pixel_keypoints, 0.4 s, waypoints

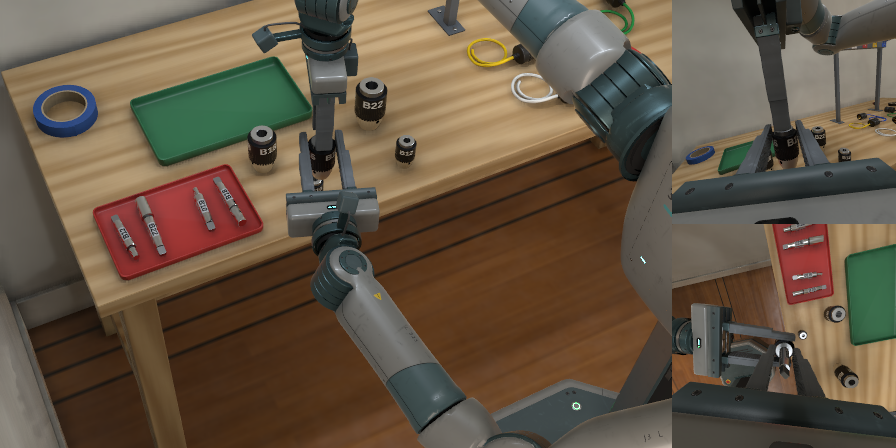R -21 -137 1411, -3 63 78, -11 -78 62, 32. L -22 -125 1435, -12 -77 62, 99 -7 10, 43. Camera 1242, 3 -63 -78

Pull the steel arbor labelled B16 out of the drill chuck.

R487271500486369507485355493 L493464499502373498467376499
